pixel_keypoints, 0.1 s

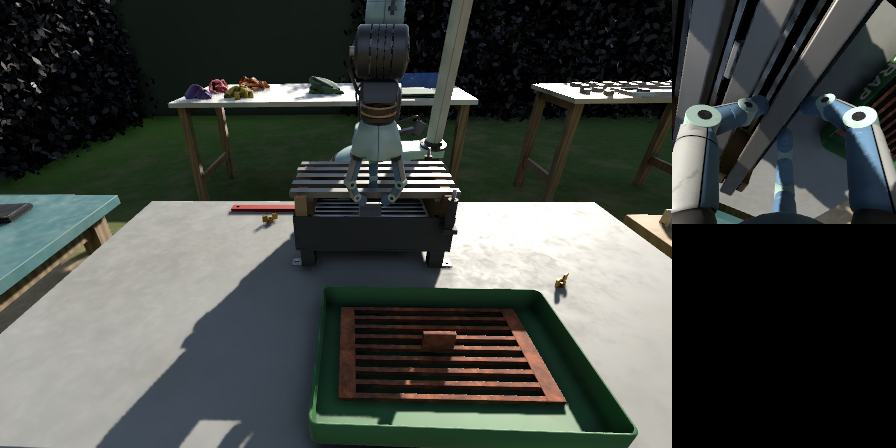R 73 -58 665, 2 79 61, -4 61 -79, 35, tips 0 -26 146, 21 14 146, -22 14 146. Base. Camera 451, -2 -87 -50

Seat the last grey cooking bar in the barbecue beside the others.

R540367501536442504537467497t500497501i503500500m497500500
